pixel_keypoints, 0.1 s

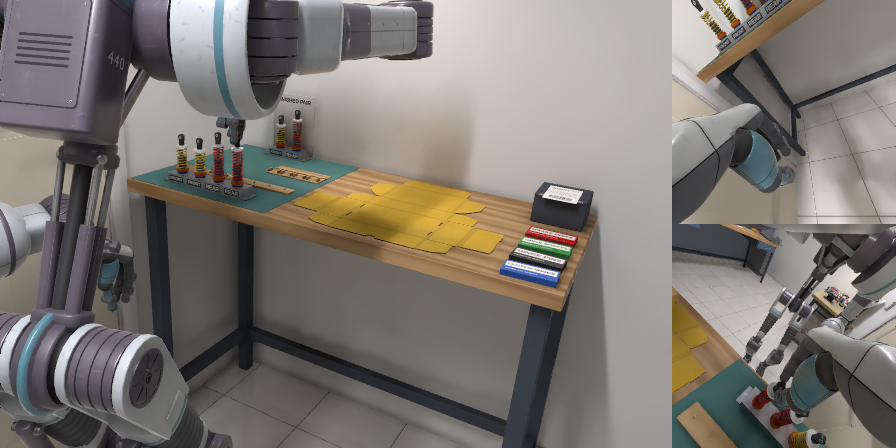R -242 -216 1410, -6 93 36, -23 34 -91, 4, tips 21 41 154, 24 77 155, 9 55 93. L -479 164 1279, -6 93 36, -19 35 -92, 20, tips 22 -38 153, 30 -78 154, 6 -78 154. Base. Camera 1333, 6 -93 -36

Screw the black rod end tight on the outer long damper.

R399290499402365496398367503t500505500i501494500m500500500 L277535499277617497287603502t500500500i500499500m500500500 B500500500
